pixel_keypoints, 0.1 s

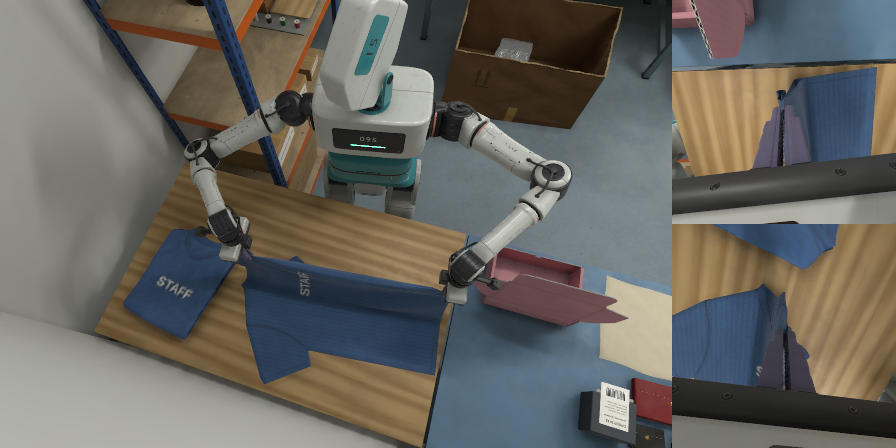R -281 102 1301, 6 40 91, 20 -90 39, 4. L 331 205 1214, 6 40 91, -20 90 -39, 4. Base. Camera 1397, -6 -41 -91

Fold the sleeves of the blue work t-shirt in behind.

R397534479408557482409551479 L619594477610615480610607478 B500500500
